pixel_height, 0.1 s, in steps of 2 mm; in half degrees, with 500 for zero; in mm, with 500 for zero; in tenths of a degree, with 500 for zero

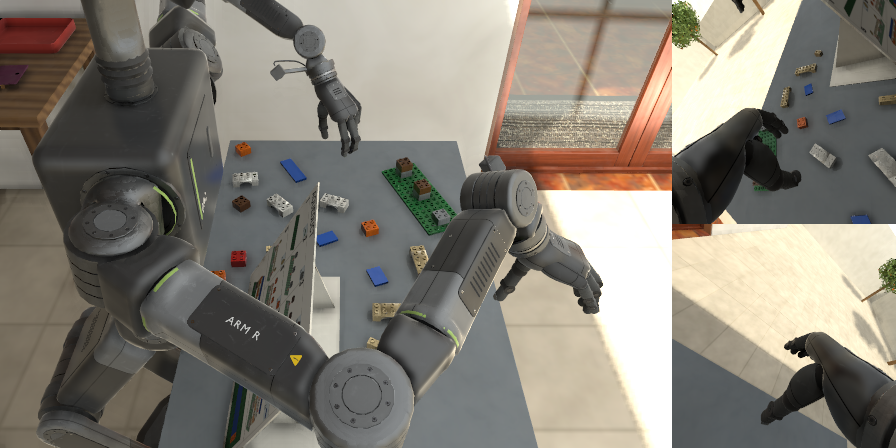R 301 641 534, 0 100 0, 100 0 2, 96, tips 15 -12 123, 21 106 124, 4 106 125, -13 107 122, -28 104 102. L 2 749 1067, 0 100 2, -65 -1 76, 62, tips 15 -8 124, 23 -85 126, 7 -85 125, -10 -40 66, -22 -39 59. Base. Camera 1688, 0 69 73, 100 0 0

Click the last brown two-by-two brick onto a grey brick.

R540292524 L310144468499530501501t500501500i500500500m500500500r500500500l500500500 B500500500
